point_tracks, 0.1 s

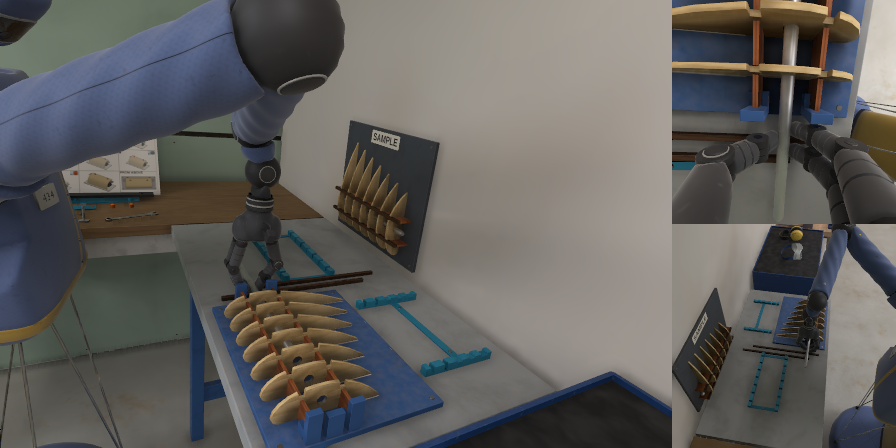R -195 136 948, -15 95 28, -88 0 -48, 10, tips 0 -17 176, 15 16 178, -15 15 178. Base. Camera 497, 11 -94 -32
0: (255.8, 233.0, 0.915)
1: (257.4, 281.2, 0.955)
2: (244.6, 282.1, 0.941)
3: (0.000, -0.017, 0.176)
4: (0.015, 0.016, 0.178)
5: (-0.015, 0.015, 0.178)
base: (0.000, 0.000, 0.000)

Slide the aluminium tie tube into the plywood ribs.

0: (255.9, 232.9, 0.916)
1: (255.3, 281.3, 0.954)
2: (246.9, 281.9, 0.944)
3: (0.000, -0.018, 0.176)
4: (0.015, 0.017, 0.178)
5: (-0.015, 0.016, 0.178)
